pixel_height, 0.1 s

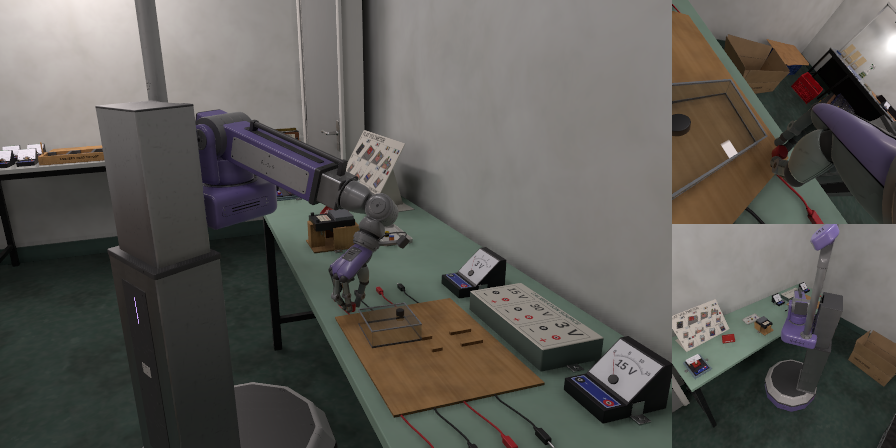R 16 560 1125, 0 100 0, -79 0 -61, 14, tips 15 32 122, 23 61 123, 7 62 122, -8 28 64, -17 31 56. Base. Camera 606, -1 31 95, 100 4 0

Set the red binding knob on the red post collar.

R356297055500491501486t500509497i500498499m500496499r500500499l500500501 B500500500
